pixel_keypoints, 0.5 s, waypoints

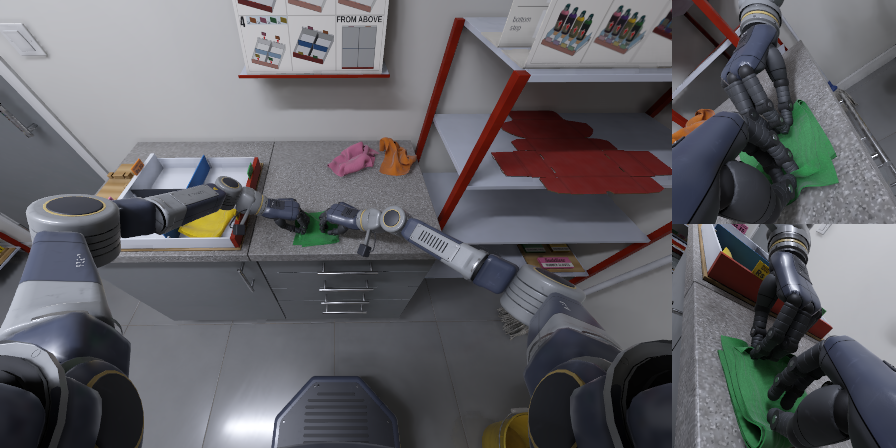R -25 19 762, -37 39 84, -80 -60 -8, 4, tips 15 37 124, 24 57 126, 6 56 125, -10 40 66, -22 39 60. L -115 20 768, 28 56 78, -95 25 16, 0, tips 17 -46 120, 23 -57 124, 6 -54 122, -10 -40 59, -21 -39 53. Base. Head 0 52. Camera 634, 0 -61 -79

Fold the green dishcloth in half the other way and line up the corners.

R507484505495513505487504504t499493501i500500500m500500500r500500500l500500500 L442476506460510503466507501t501485493i498513496m499508497r500499498l500499499 B500500500
